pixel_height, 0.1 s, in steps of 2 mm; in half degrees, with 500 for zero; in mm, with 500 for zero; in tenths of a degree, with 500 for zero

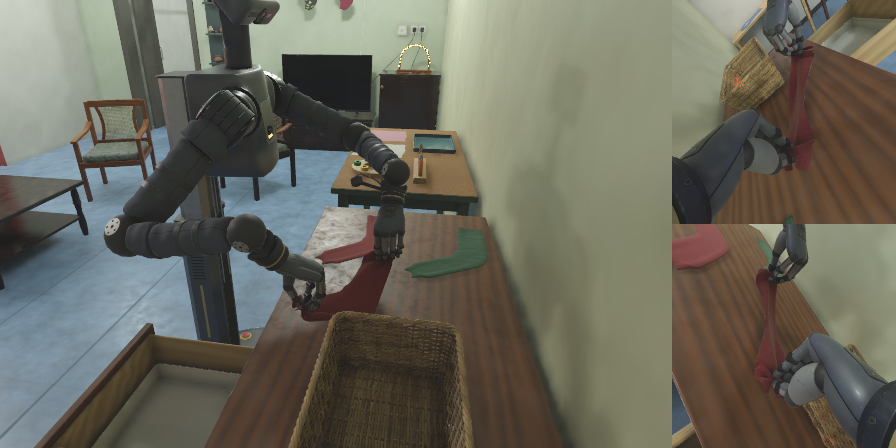R -63 544 757, 6 100 -2, 93 -5 36, 0, tips 16 31 123, 21 45 124, 4 45 124, -12 47 122, -27 49 109. L 116 545 954, -1 100 -3, 23 3 97, 0, tips 15 -36 125, 22 -49 125, 3 -48 125, -12 -47 122, -27 -49 109. Base. Camera 1445, 0 43 90, 100 0 0

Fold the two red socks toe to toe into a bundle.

R316286464500500500500t500510497i499494497m500498499r500500500l500500500 L382239464500500500500t502480493i498510496m501504498r500500500l500500500 B500500500
